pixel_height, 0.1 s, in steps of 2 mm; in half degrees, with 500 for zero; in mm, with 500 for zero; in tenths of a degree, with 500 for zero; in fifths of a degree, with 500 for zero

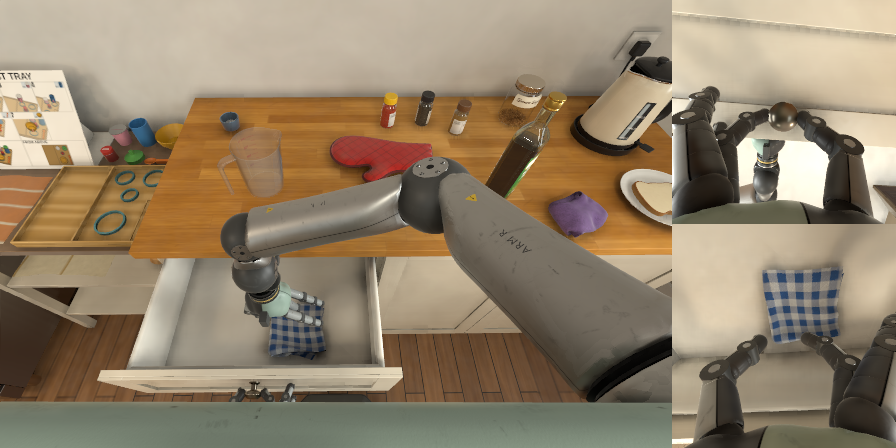R -138 709 238, -1 100 1, 100 1 1, 39, tips 0 -29 145, 23 103 129, 0 27 147, -23 101 131. L -167 704 69, 0 34 94, -100 1 0, 28, tips 0 23 144, 23 -77 145, 0 -23 146, -23 -78 145. Base. Head 0 55. Camera 1543, 0 82 57, 100 0 0

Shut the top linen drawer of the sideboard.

R278306440500500500500t500500500i500500500m500501500r500502499 L250396420500500500486t500483494i500500500m500528489r500500500 B500500500
